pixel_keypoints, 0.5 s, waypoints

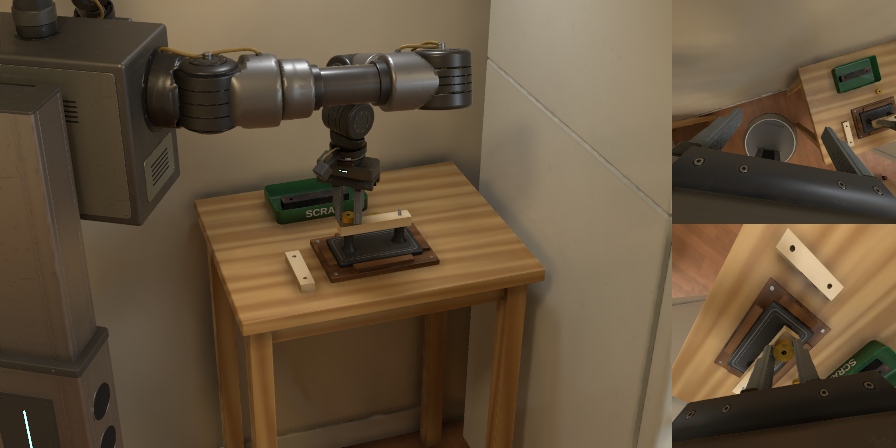R 24 -17 2067, 1 86 51, -93 -18 32, 27. L -404 -272 1972, 9 64 76, 98 10 -19, 110. Base. Camera 1930, -1 -86 -51

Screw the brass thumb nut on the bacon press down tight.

R511402500524478511498493489 L263201500 B500500500
